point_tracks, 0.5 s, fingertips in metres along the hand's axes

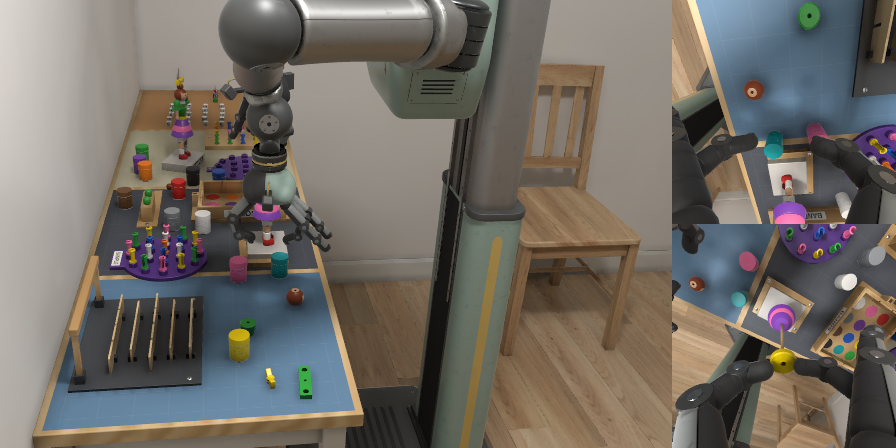R -132 -155 1396, -5 88 47, -66 -38 64, 18, tips 0 -19 129, 23 84 143, 0 17 130, -23 89 140. L -120 33 1294, -4 89 45, -100 -5 0, 48, tips 0 34 129, 23 -101 130, 0 -32 130, -23 -102 129. Base. Camera 723, 5 -89 -44
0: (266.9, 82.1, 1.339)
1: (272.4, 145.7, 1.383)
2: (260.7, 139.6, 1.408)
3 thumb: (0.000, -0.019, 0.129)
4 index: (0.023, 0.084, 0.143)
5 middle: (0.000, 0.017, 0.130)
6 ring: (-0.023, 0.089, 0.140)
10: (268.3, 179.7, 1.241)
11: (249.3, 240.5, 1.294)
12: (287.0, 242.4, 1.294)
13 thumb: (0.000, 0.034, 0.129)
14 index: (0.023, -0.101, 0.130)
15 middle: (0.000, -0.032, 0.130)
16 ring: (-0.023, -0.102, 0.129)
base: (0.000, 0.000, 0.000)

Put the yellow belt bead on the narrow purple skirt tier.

0: (265.2, 87.6, 1.341)
1: (270.0, 149.3, 1.392)
2: (262.8, 145.6, 1.407)
3 thumb: (0.000, -0.016, 0.127)
4 index: (0.023, 0.089, 0.140)
5 middle: (0.000, 0.011, 0.128)
6 ring: (-0.023, 0.090, 0.139)
10: (268.1, 179.8, 1.241)
11: (248.9, 240.6, 1.294)
12: (287.1, 242.5, 1.294)
14 index: (0.023, -0.102, 0.129)
